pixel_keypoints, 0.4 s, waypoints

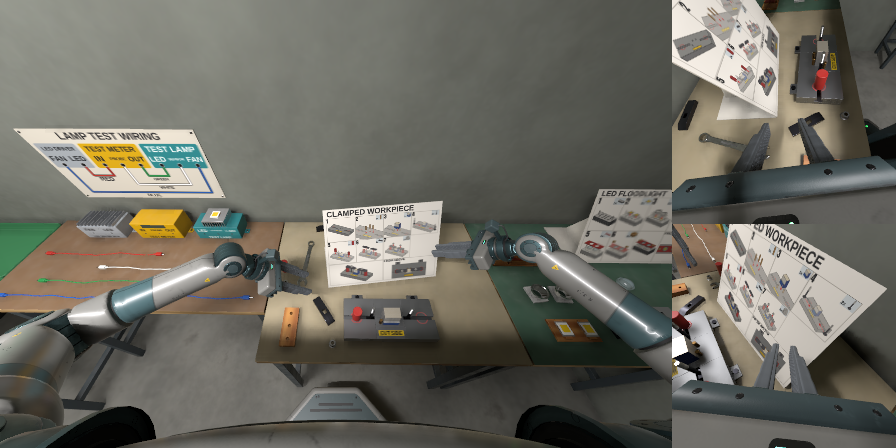R 347 90 761, -55 13 83, 64 -57 51, 20. L -99 192 732, 64 40 66, 22 73 -65, 52. Base. Head 0 48. Camera 794, 0 -67 -75

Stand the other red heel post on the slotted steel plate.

R638536500 L409541649439567638437543630 B500500500
